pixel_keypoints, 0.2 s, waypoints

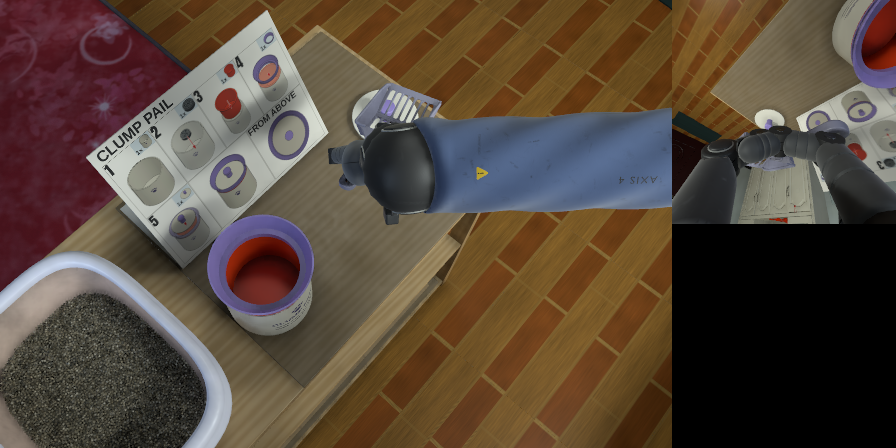R 61 -93 978, -2 -6 100, -100 8 -2, 0, tips 0 -4 165, 15 -25 119, -15 31 178. Base. Camera 1173, 0 -40 -92

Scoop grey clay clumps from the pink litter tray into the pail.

R522394409518423420505425418t500507497i500500500m500483495 B500501500
